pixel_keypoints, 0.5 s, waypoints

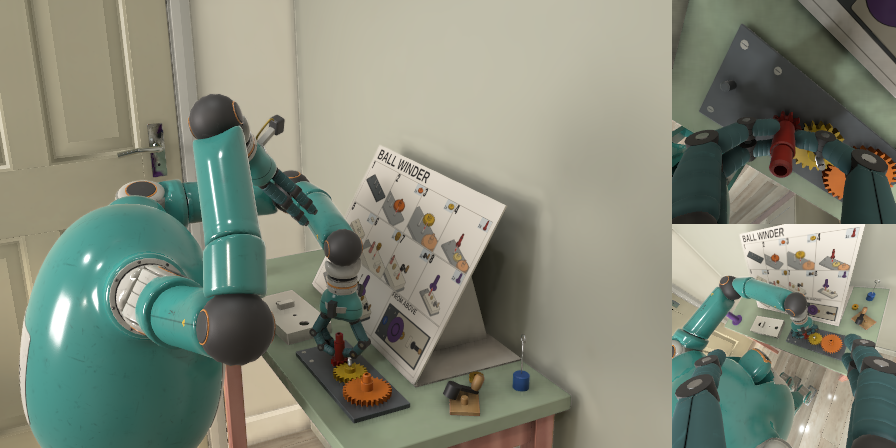R -104 -52 1315, 27 39 88, 76 47 -44, 126, tips 0 -75 146, 12 74 147, -12 74 147. L 7 263 1621, -3 93 36, 85 21 -48, 12, tips 0 17 129, 12 -12 131, -12 -12 131. Base. Camera 1722, -3 -94 -33

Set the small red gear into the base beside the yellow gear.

R410401500 L505617502507698503499694500t500497499i500503498m500503498 B500500500
